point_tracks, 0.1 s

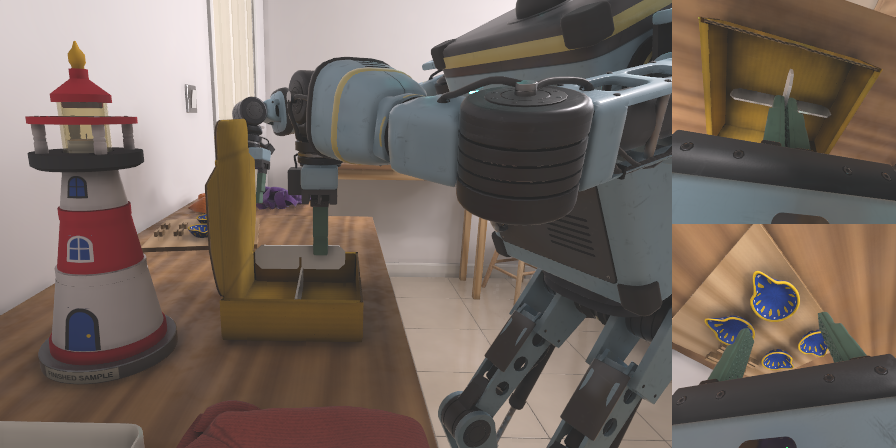R -229 -65 1093, -8 100 2, 96 8 -28, 76. L -22 32 648, -1 97 25, 0 25 -97, 2. Base. Camera 287, 1 -97 -25
0: (245.8, 147.8, 1.091)
1: (225.0, 195.3, 1.106)
2: (259.9, 197.7, 1.079)
10: (319.5, 162.5, 0.618)
11: (319.4, 246.9, 0.637)
12: (319.9, 242.4, 0.659)
base: (0.000, 0.000, 0.000)

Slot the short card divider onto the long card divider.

0: (245.3, 151.8, 1.104)
1: (224.4, 198.5, 1.120)
2: (258.5, 201.2, 1.091)
10: (320.4, 162.6, 0.616)
11: (319.7, 247.0, 0.637)
12: (320.1, 242.9, 0.656)
